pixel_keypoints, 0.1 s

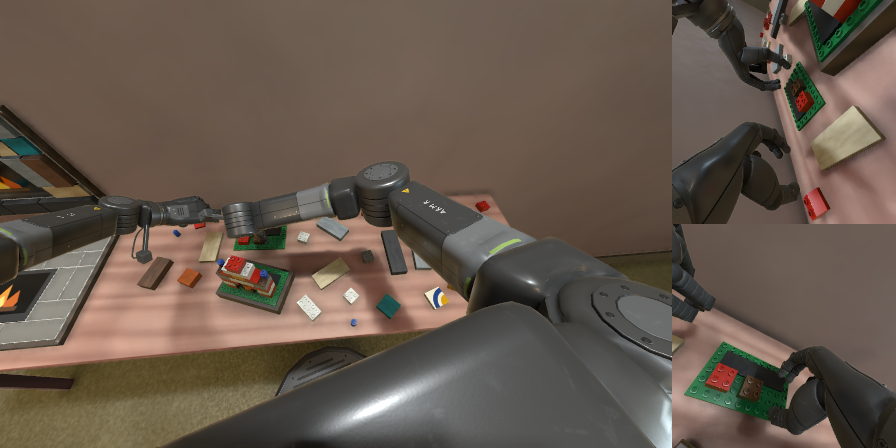R -205 22 733, -1 59 81, 14 -80 59, 42, tips 14 18 124, 24 75 125, 6 75 125, -10 41 60, -23 40 54. L -404 -14 741, -13 7 99, -97 21 -15, 43, tips 14 -18 124, 24 -75 125, 7 -76 126, -10 -41 66, -21 -39 60. Base. Head -20 54. Camera 663, 0 -59 -81

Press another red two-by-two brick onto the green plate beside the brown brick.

R441470493442522491452495497t500499500i500500500m500500500r500500501l501499505 L350486500356495499381489501t500501500i500500500m500500500l500500500 B500500500
